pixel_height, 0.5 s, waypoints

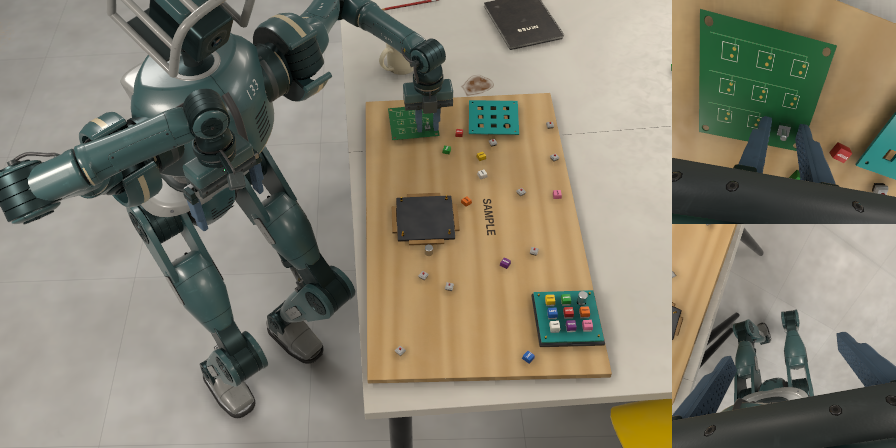R -270 1076 983, 0 100 0, -75 0 -66, 110. L 107 1413 1511, 0 100 0, 100 0 5, 28. Base. Camera 1450, -6 76 65, 100 8 0

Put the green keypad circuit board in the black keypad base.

R229203373 L427124037500500499472 B500500500
